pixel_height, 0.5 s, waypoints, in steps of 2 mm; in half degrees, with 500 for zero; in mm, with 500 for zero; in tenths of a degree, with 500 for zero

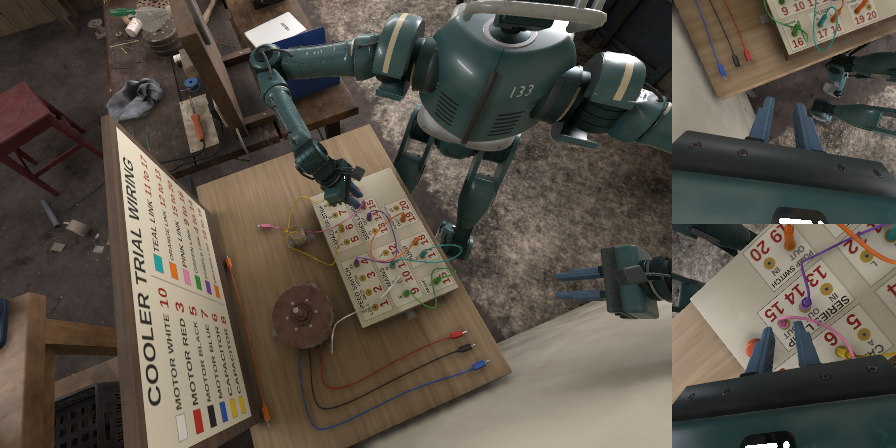R 2 747 407, 49 87 -7, -11 -2 -99, 25. L 395 618 130, -51 85 12, 22 0 97, 25. Base. Camera 1598, -7 91 41, 100 8 0

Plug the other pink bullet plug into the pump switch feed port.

R329181474478480550500 L564285490500501501500 B500500500
